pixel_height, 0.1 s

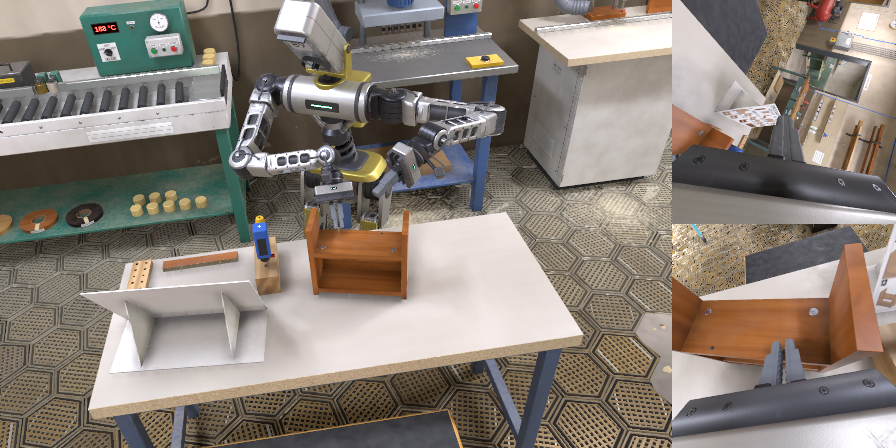R -60 999 1273, 10 69 -71, -99 0 -13, 6. L 53 780 1120, -71 36 -61, -26 -93 -26, 0. Base. Camera 1194, -4 62 79, 100 7 0

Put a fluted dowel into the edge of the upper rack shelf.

R338227184502500501494 L378191412500500500500 B500500500
